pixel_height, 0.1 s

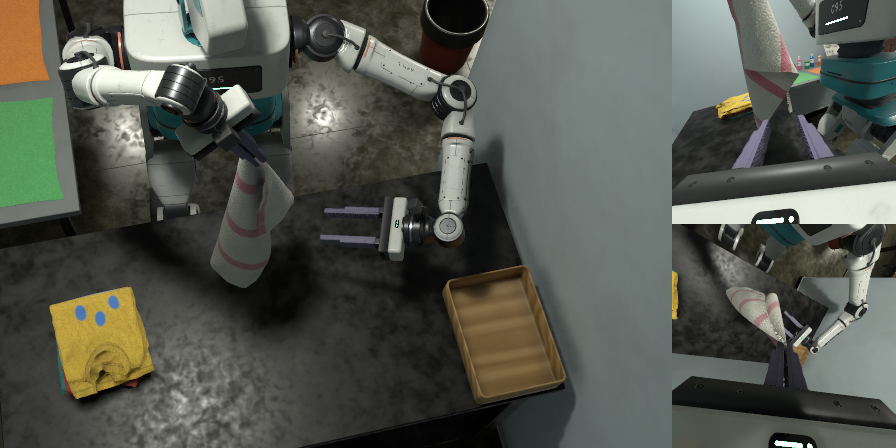R -39 1339 758, 43 90 9, 78 -42 46, 3. L 110 1692 794, -96 26 13, 13 -1 99, 51. Base. Camera 1882, 7 90 43, 100 -7 0

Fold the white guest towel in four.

R256155543500500500497 B500500500
